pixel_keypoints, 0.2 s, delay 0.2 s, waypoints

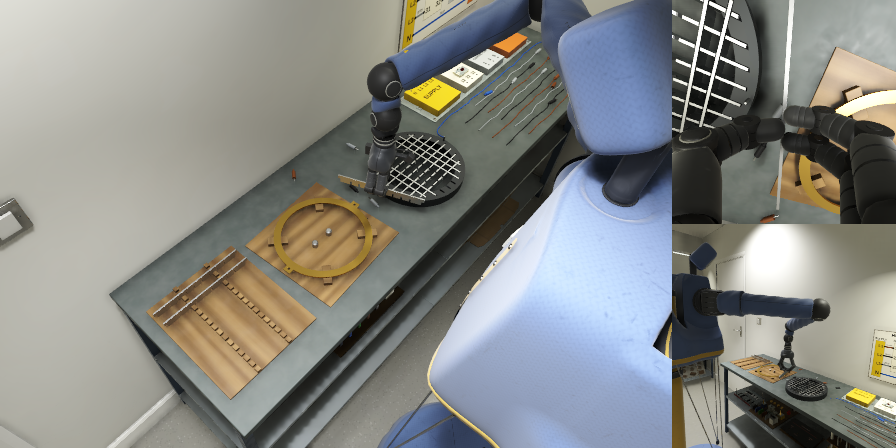R 129 -107 1534, 1 63 78, -38 72 -57, 0, tips 0 -11 159, 15 9 160, -15 9 160. Camera 1233, 0 -62 -79

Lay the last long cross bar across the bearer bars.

R567370533565412530562418532t500508495i500494497m500494497
